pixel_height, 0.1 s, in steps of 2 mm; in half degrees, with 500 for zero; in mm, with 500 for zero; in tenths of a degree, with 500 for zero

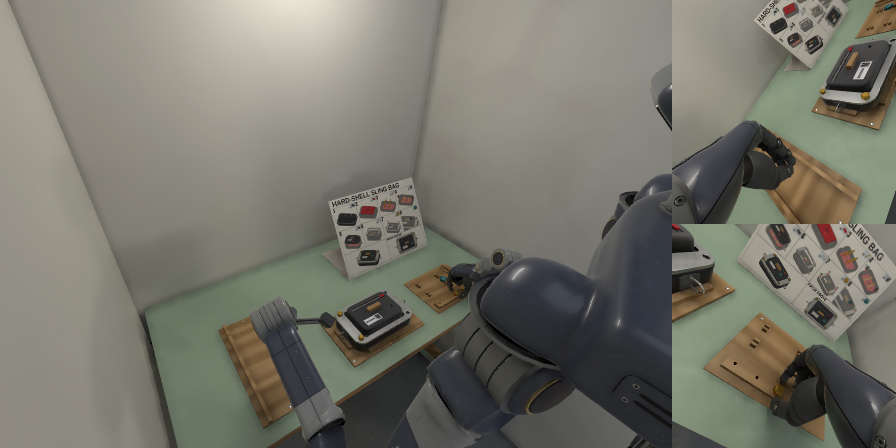R 443 796 849, 0 100 0, -56 0 83, 15, tips 15 26 125, 15 68 126, 6 43 74, -10 40 66, -22 39 59. L -96 679 532, 0 100 0, 8 0 -100, 0, tips 15 -42 124, 24 -50 125, 6 -50 125, -10 -41 60, -21 -40 54. Base. Camera 1623, 1 53 85, 100 -3 0

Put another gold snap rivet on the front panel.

R455291413500500500501t500500500i500500500m500500500r500500500l500500500 L289341472t500496499i499502499m500502499r500500500l500500500 B500500500
